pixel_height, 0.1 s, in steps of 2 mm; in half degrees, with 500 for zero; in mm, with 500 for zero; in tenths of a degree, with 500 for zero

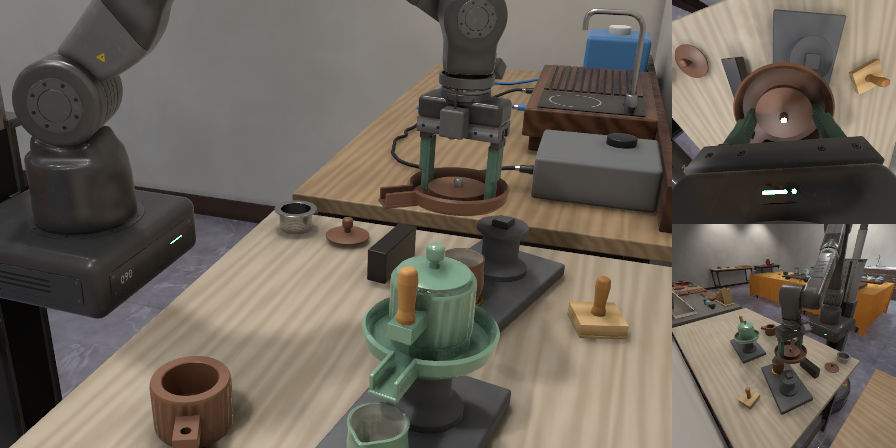R 167 350 923, 0 100 0, 87 0 -50, 78. Base. Camera 1310, 0 40 91, 100 -1 0

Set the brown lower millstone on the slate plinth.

R482182480500467500490 B500500500
